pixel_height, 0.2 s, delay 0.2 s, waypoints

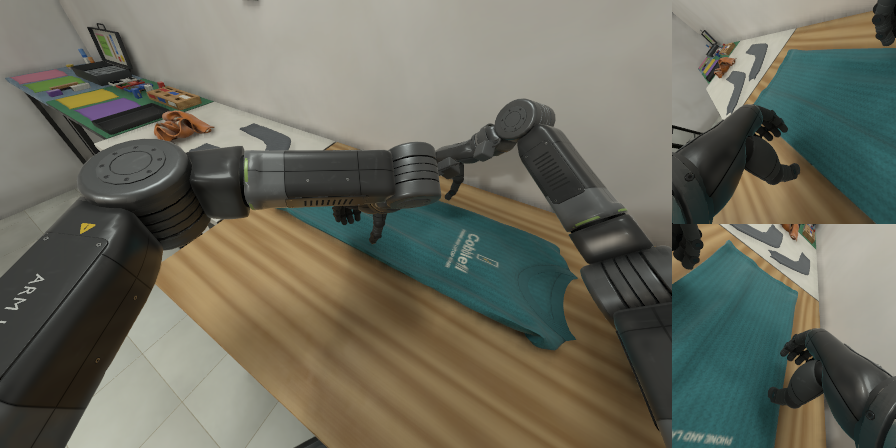R 251 382 508, -1 100 0, -71 0 71, 54, tips 15 12 124, 21 82 125, 4 82 125, -13 82 122, -28 84 109. L 59 382 373, -1 100 0, 47 1 -88, 54, tips 15 -12 124, 21 -81 125, 4 -81 125, -13 -82 122, -28 -84 109. Base. Head 0 35. Camera 462, 0 71 71, 100 0 0

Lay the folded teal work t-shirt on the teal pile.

R427189055501487499501t500498499i500500500m500500500r500501500l500500500 L388234056501493499501t500501500i500500500m500500500r500500500l500500500 B500500500 E500500
